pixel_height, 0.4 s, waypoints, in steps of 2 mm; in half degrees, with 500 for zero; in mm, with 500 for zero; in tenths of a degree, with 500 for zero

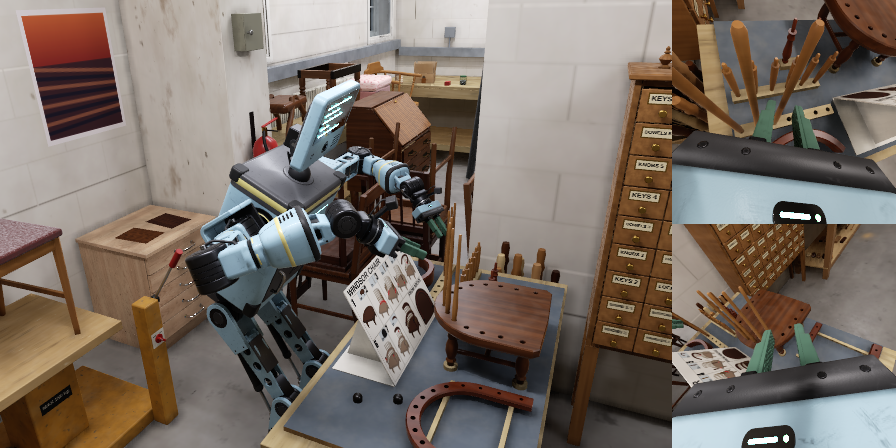R 178 550 1128, 84 50 22, 25 1 -97, 30. L 368 795 1770, 47 65 -59, -78 -1 -63, 24. Base. Camera 1755, -1 39 92, 100 2 0

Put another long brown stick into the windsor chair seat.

R417250603 L448241468499499500500 B500500500
